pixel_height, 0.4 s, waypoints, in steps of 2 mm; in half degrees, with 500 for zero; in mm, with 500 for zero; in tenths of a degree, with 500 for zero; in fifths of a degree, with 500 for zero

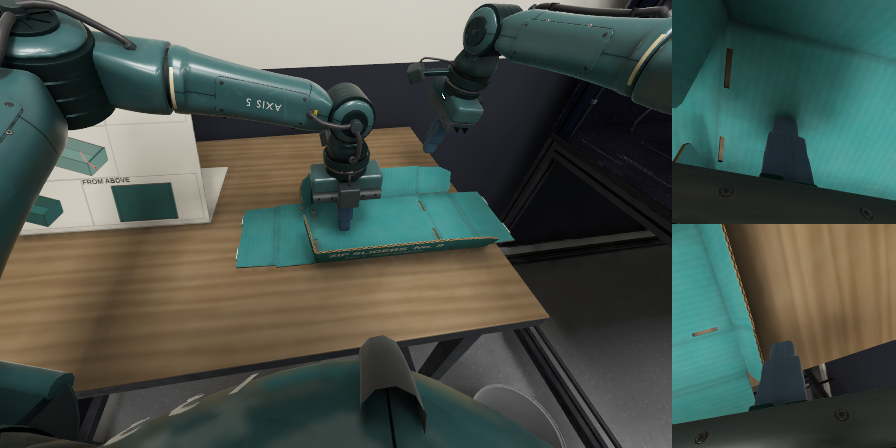R 195 287 507, -15 97 17, -11 -19 98, 0. L 16 362 358, 0 100 0, 99 0 12, 0. Base. Head 8 46. Camera 1177, 0 71 70, 100 0 0

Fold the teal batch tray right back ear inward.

R430170414502500498500 L343225403500500500501 B499500500
